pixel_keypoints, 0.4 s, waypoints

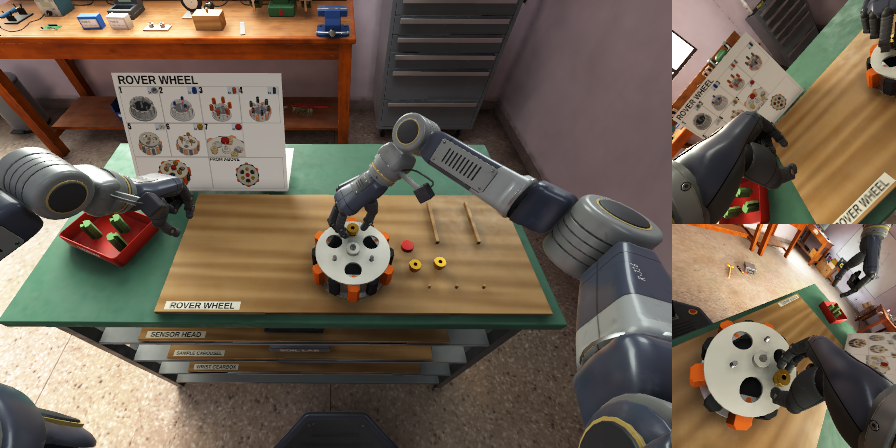R 40 10 678, 0 62 78, -96 23 -18, 30, tips 15 24 124, 23 69 125, 6 69 125, -10 40 65, -22 40 58. L -296 -4 590, 0 61 79, -26 76 -59, 17, tips 15 -25 124, 15 -69 126, 6 -43 74, -10 -40 66, -21 -39 59. Base. Head 0 52. Camera 637, 0 -61 -79

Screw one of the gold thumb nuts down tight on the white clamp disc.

R519449499519495510513515489t500505500i500496500m500496500r500500501l500500500 L317427501340508498351483504t500499500i500500500m500500500r500501500l500500501 B500500500 E505498
